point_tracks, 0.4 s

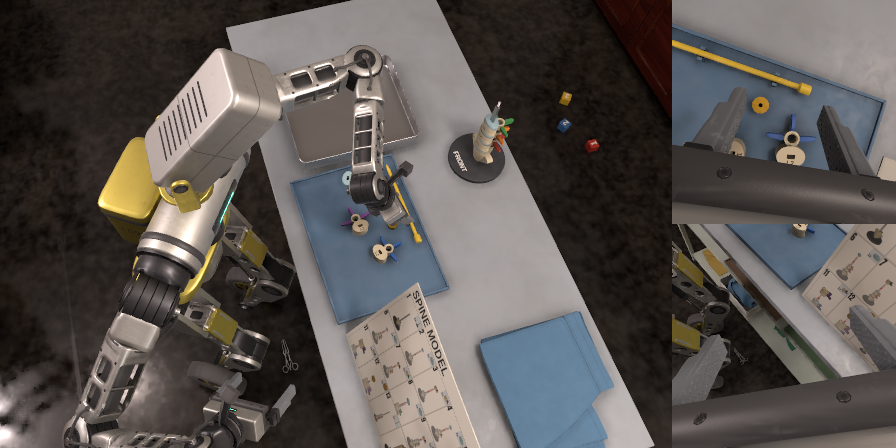R -143 317 1191, 40 -36 84, 92 10 -39, 110. L 157 -40 1469, 44 17 88, 43 82 -37, 63. Base. Camera 1477, 1 -42 -91
0: (228.6, 424.4, 1.090)
1: (233.8, 378.3, 1.216)
2: (291.6, 392.0, 1.166)
10: (381.1, 196.3, 1.364)
11: (408.0, 220.8, 1.454)
12: (391.9, 192.7, 1.485)
base: (0.000, 0.000, 0.000)

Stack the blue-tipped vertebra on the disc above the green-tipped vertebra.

0: (228.6, 424.5, 1.090)
1: (233.8, 378.3, 1.216)
2: (291.6, 392.1, 1.166)
10: (356.8, 231.1, 1.367)
11: (385.7, 251.3, 1.459)
12: (367.9, 223.7, 1.489)
